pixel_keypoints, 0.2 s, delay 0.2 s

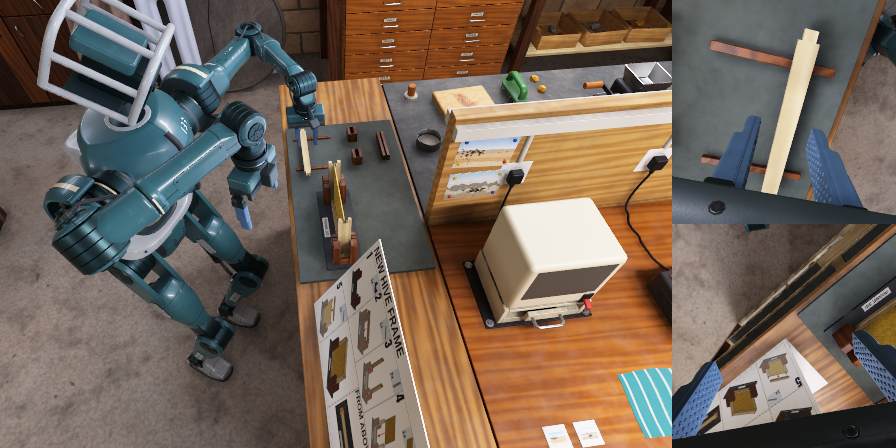R -159 -45 929, 0 61 79, 35 -74 57, 110. L -90 -260 1400, 0 61 79, -99 10 -8, 40. Base. Camera 1045, 0 -61 -79

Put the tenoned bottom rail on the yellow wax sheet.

R415405500 L466337534460383532476381532 B500500500
